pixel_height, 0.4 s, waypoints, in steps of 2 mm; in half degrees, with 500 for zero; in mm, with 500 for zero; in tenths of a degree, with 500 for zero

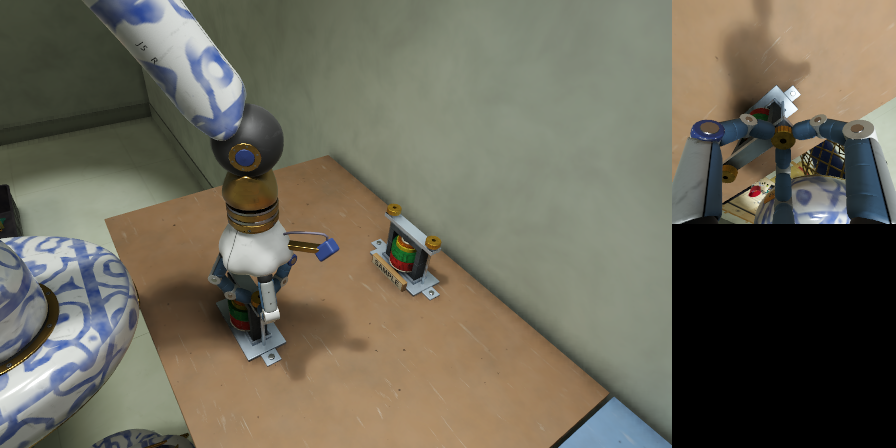R -77 476 398, 0 100 -2, -61 -1 -80, 22, tips 0 -20 132, 16 9 132, -16 8 133. Base. Camera 1430, 4 64 77, 100 -6 0

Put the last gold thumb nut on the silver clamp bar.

R259302477500431501506t500497499i502502499m497501499 B500499500
